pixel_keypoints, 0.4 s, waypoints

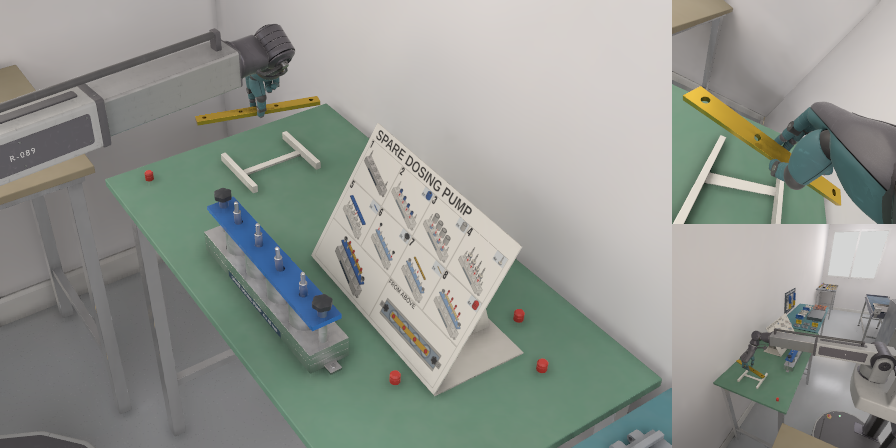R -169 -256 2056, 1 78 63, -30 -60 74, 19, tips 15 27 122, 24 61 123, 7 61 123, -7 29 67, -17 29 62. Base. Camera 1220, -1 -78 -63

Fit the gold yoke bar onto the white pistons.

R419252452422332457423323452t503521493i499492498m499490496r499500497l502501502 B500500500
